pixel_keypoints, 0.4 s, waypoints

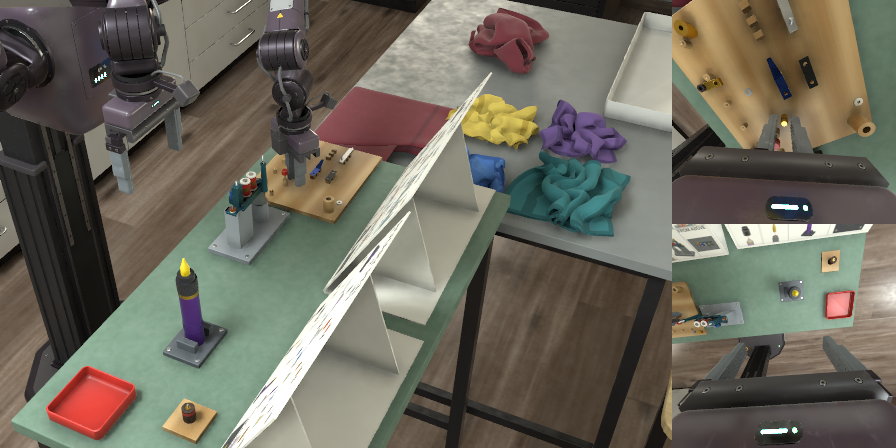R -272 -90 1243, -1 77 63, -44 57 -69, 110. L -81 -97 1722, 0 77 64, 56 53 -64, 19. Base. Camera 1047, 0 -77 -63

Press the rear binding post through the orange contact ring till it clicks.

R304301500 L458354500463433502457423497 B500500500
